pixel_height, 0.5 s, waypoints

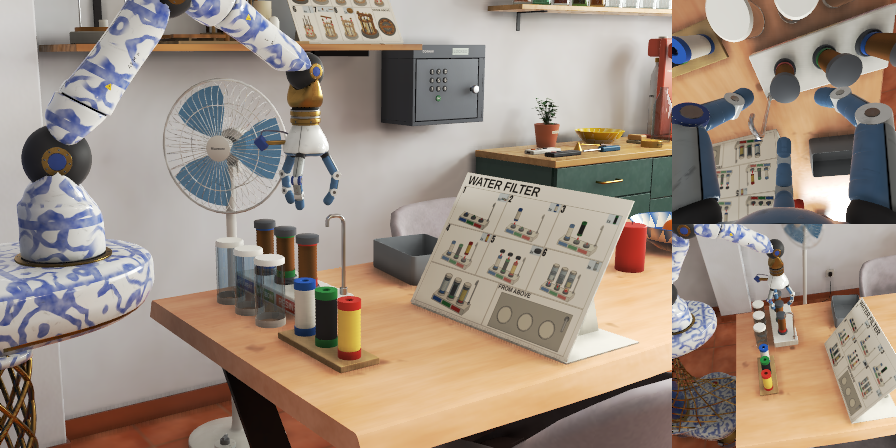R -61 289 1655, 0 100 -1, 25 1 97, 70, tips 0 -43 147, 38 21 147, -37 21 147. Base. Camera 519, 0 20 98, 100 0 0

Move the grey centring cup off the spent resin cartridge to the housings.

R306217189501496500501i500500500m500500500
